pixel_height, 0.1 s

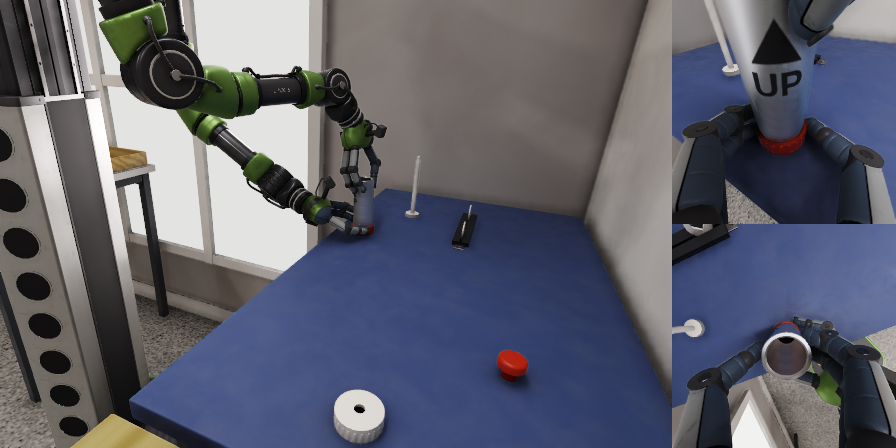R 80 244 887, 22 96 -19, -65 0 -76, 39, tips 0 -27 144, 12 27 146, -12 31 147. L 75 345 882, 93 35 10, 7 9 -99, 47, tips 0 31 144, 12 -33 147, -12 -35 147. Base. Camera 366, 1 37 93, 100 -4 0

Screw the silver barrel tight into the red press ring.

R365183124500500500485t500506499i500495499m500493499 L360224021500500500485t500494499i500507499m500508499 B500500500
